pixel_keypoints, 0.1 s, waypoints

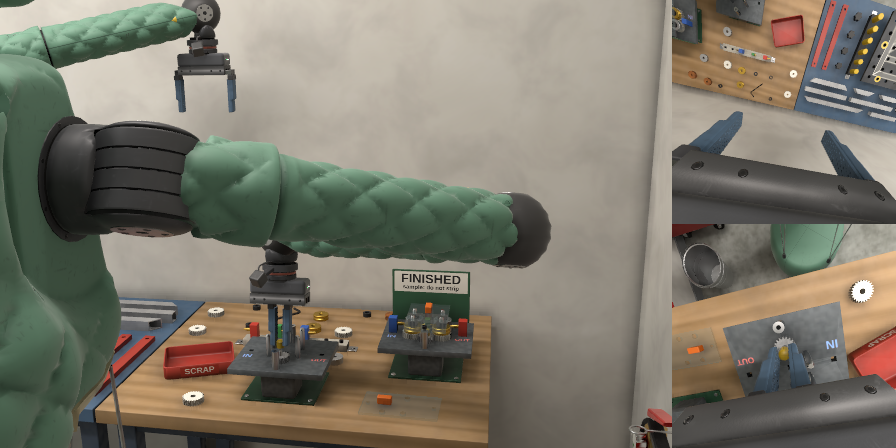R -110 227 1493, -1 100 9, -98 -2 20, 14. L -298 -271 1748, 2 97 25, -98 -3 19, 110. Base. Camera 718, -3 -97 -26

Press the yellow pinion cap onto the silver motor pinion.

R444589502449679503438678501 L367245500345324500398324500 B500500500
